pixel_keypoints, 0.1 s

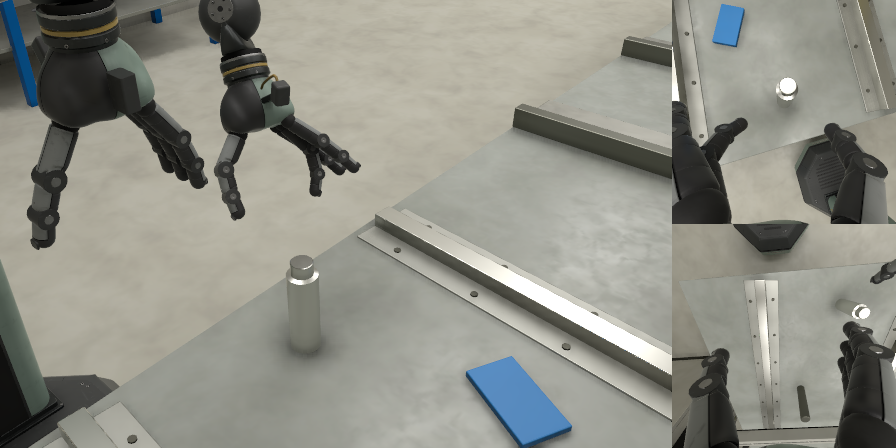R -201 -26 635, 1 83 56, 67 -42 61, 126, tips 0 -75 145, 23 74 147, 0 74 147, -23 74 147. L -74 -38 884, 25 96 11, -88 27 -38, 90, tips 0 58 146, 23 -102 130, 0 -50 147, -23 -102 130. Camera 665, -1 -83 -56

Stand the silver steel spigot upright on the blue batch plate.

R255271500 L419343507409494503481462499t500494499i500500500m500501500r500500500
